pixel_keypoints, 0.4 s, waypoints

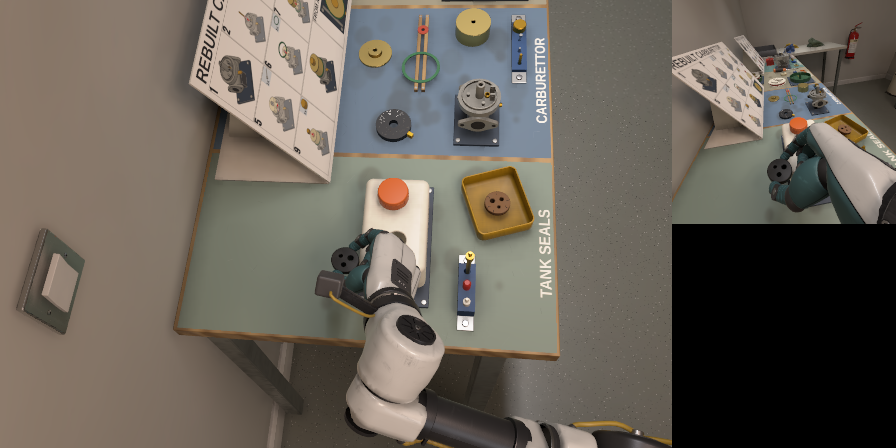R 16 48 909, -48 3 87, 51 -81 31, 19, tips 15 23 124, 15 69 125, 7 45 62, -10 42 56, -22 41 51. Base. Camera 1815, -12 -42 -90

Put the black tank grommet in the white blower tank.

R593535502543525512555508504t501511498i501490498m500500500r501499500l500500500 B500500500
